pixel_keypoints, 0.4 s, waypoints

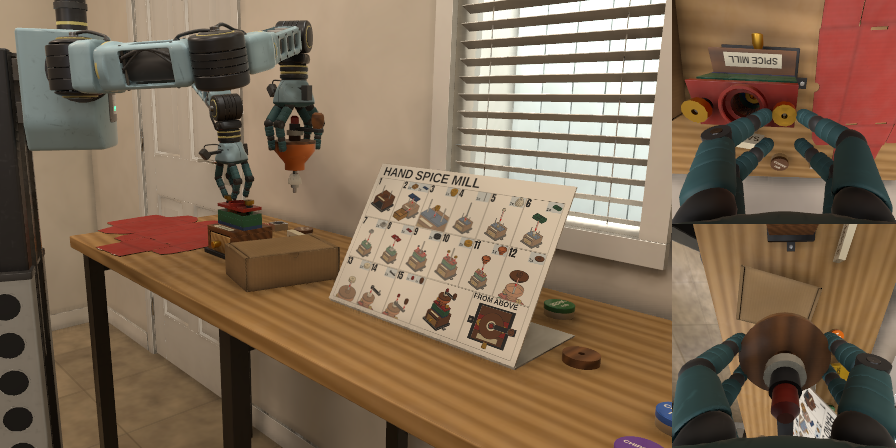R -90 -174 1288, -1 98 21, 75 -14 65, 76, tips 19 -45 131, 19 47 131, -19 47 131, -19 -45 131. L -265 -83 1568, 6 96 26, -69 -15 70, 24, tips 19 20 131, 19 -20 131, -19 -19 131, -19 20 131. Base. Camera 406, 1 -98 -21

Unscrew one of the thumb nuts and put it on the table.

R458293500443379504472376496t500527496i504456491m504457491r504541492 L392384501389451493399451513t500491497i500515495m500514495r500487496 B500500500
